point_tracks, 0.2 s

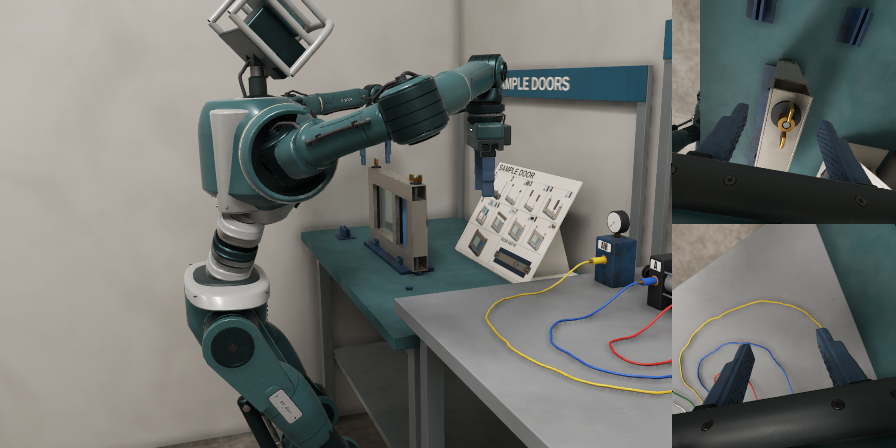R 276 -70 1203, 4 97 23, 4 -23 97, 64. L 127 -204 2068, 4 97 22, 97 -9 23, 70. Base. Camera 546, -4 -97 -22
0: (483.9, 120.8, 1.176)
1: (487.3, 189.7, 1.162)
2: (479.1, 182.0, 1.244)
10: (373.7, 121.7, 2.042)
11: (388.1, 158.5, 2.079)
12: (361.2, 160.5, 2.058)
base: (0.000, 0.000, 0.000)

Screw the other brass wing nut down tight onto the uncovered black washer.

0: (483.8, 120.8, 1.176)
1: (487.2, 189.7, 1.162)
2: (479.0, 182.0, 1.244)
10: (369.0, 121.4, 2.024)
11: (383.6, 158.4, 2.061)
12: (356.5, 160.5, 2.040)
